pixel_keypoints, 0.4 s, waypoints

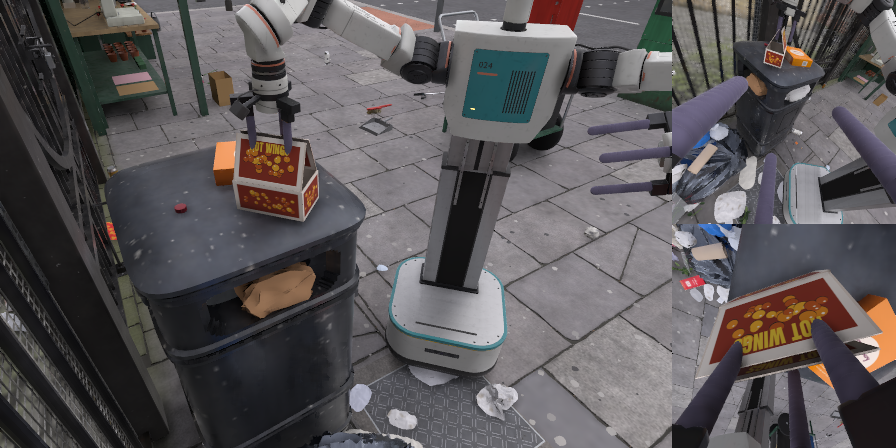R -128 -158 866, -1 79 61, -98 13 -18, 74. L 475 -116 731, -92 6 40, 12 -91 40, 112. Camera 1623, 0 -80 -60

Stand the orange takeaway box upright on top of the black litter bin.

R435308501468386504410394498 L843390499
